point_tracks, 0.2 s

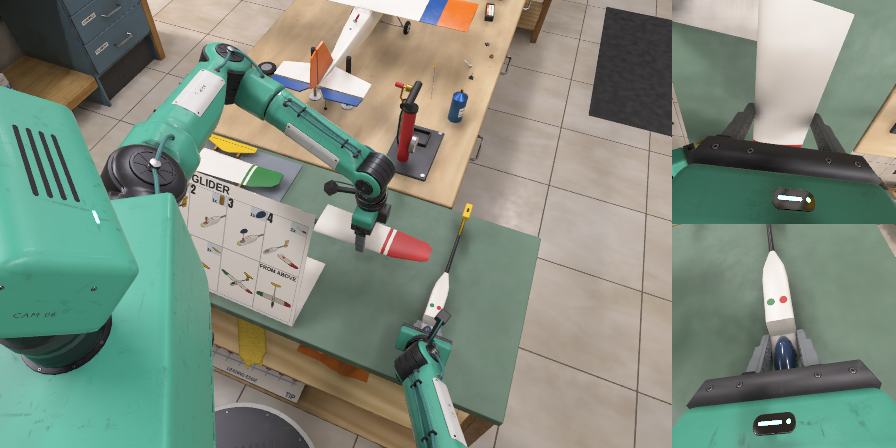R 215 247 1109, 28 -12 95, 92 32 -22, 37. L 74 20 1136, -1 58 81, 39 -75 54, 82. Base. Camera 1065, 0 -58 -81
0: (421.5, 347.6, 0.995)
1: (414.9, 324.0, 1.115)
2: (438.5, 333.1, 1.103)
10: (369.5, 200.5, 1.039)
11: (373.2, 215.9, 1.164)
12: (358.3, 247.8, 1.109)
base: (0.000, 0.000, 0.000)

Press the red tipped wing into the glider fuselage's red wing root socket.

0: (421.4, 347.7, 0.994)
1: (417.2, 324.9, 1.114)
2: (436.0, 332.1, 1.104)
10: (397.2, 212.6, 1.018)
11: (397.6, 228.5, 1.140)
12: (385.0, 258.4, 1.091)
